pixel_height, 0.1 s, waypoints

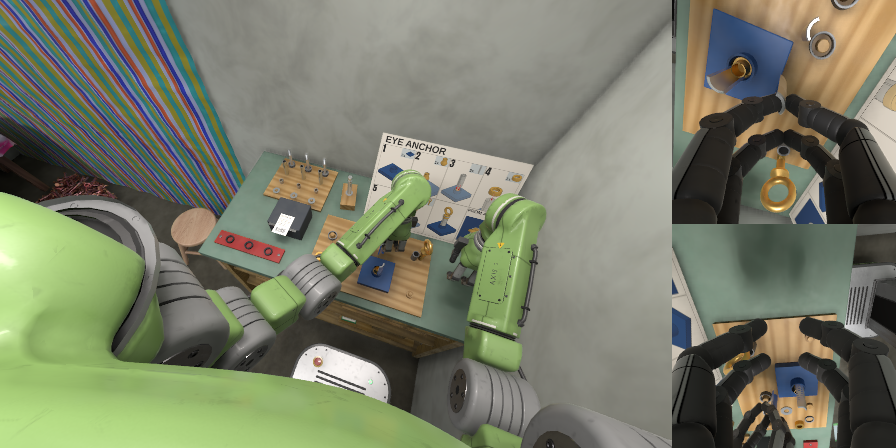R 325 666 256, -1 100 0, -37 -1 -93, 27, tips 18 -22 147, 18 22 147, -18 22 147, -18 -21 147. L 165 728 361, -1 100 -4, -1 4 100, 0, tips 18 7 147, 18 -8 147, -18 -6 146, -18 6 146. Base. Camera 848, 0 86 51, 100 0 0

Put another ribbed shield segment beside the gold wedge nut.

R458268182500500500501t500500500i500500500m500500500r500500500 L388256122499547498500t500493497i500509496m500507497r500493497 B500500500
